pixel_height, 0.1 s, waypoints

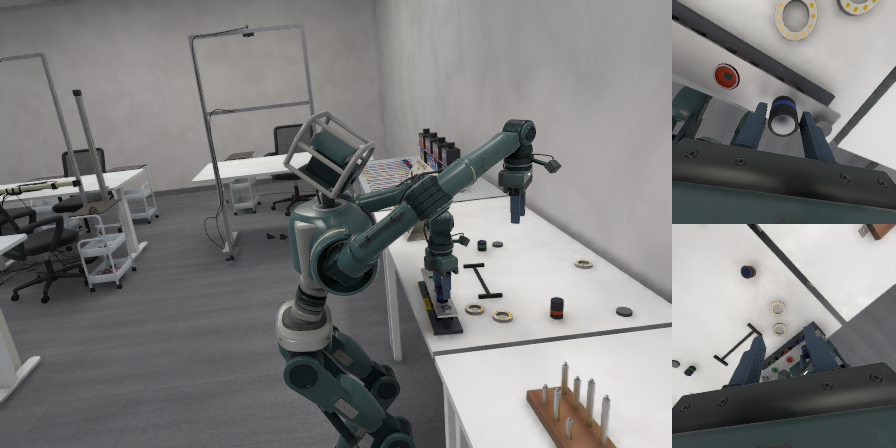R 419 419 1165, 1 100 1, -52 1 -85, 49. L 234 652 1239, -1 100 1, 26 1 -96, 42. Base. Camera 747, -3 32 95, 99 11 0

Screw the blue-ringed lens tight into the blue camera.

R517214329501500500500 L441290096500424500500 B500500500
